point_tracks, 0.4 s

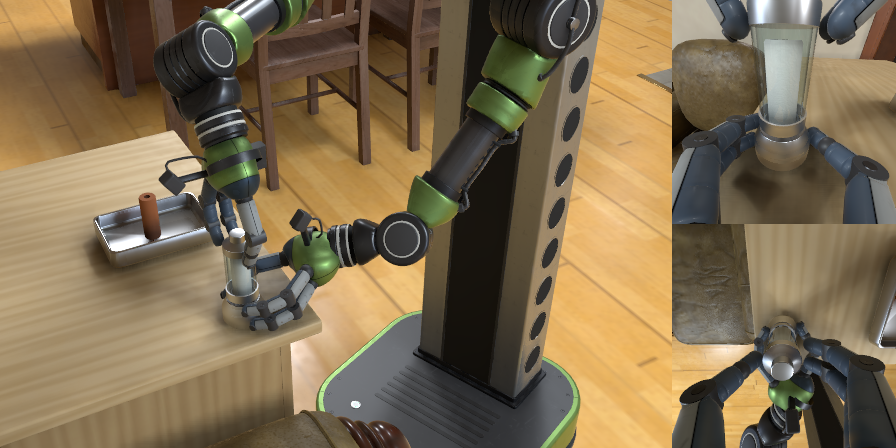R -126 25 1080, 0 82 58, -55 -48 68, 44, tips 0 -32 145, 12 29 146, -12 29 146. L -123 105 1136, -79 51 -33, -57 -41 72, 47, tips 0 32 145, 12 -30 146, -12 -35 145. Base. Camera 751, -1 -82 -57
0: (228.8, 161.3, 1.011)
1: (247.6, 255.7, 1.058)
2: (224.0, 230.5, 1.102)
3: (0.000, -0.032, 0.145)
4: (0.012, 0.029, 0.146)
5: (-0.012, 0.029, 0.146)
10: (314.8, 254.5, 1.176)
11: (230.8, 290.3, 1.161)
12: (255.5, 314.2, 1.112)
13: (0.000, 0.032, 0.145)
14: (0.012, -0.030, 0.146)
15: (-0.012, -0.035, 0.145)
base: (0.000, 0.000, 0.000)

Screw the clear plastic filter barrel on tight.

0: (229.5, 160.6, 1.010)
1: (262.5, 241.5, 1.080)
2: (210.5, 244.4, 1.075)
3: (0.000, -0.031, 0.145)
10: (314.9, 254.5, 1.176)
11: (233.5, 292.8, 1.155)
12: (252.8, 311.5, 1.118)
13: (0.000, -0.001, 0.134)
14: (0.012, -0.002, 0.137)
15: (-0.012, -0.006, 0.137)
